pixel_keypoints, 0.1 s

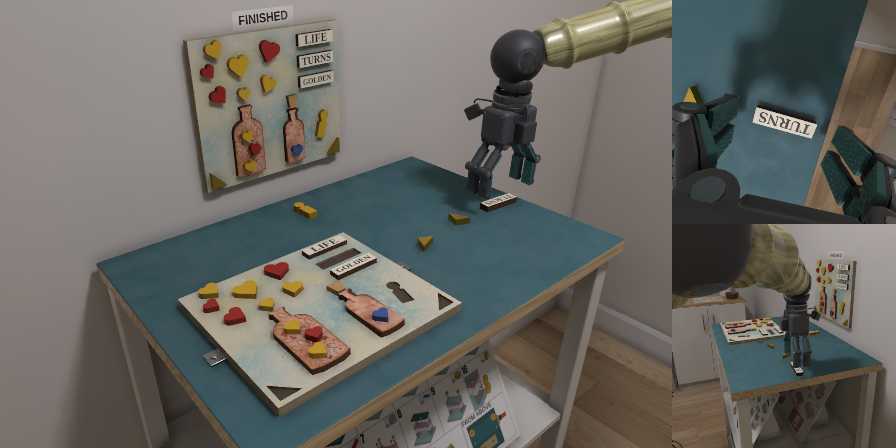R 305 -74 1036, 2 88 47, 85 -26 46, 98. Base. Camera 477, -2 -88 -47

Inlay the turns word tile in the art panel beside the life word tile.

R670351503639455503684432503 B500500500
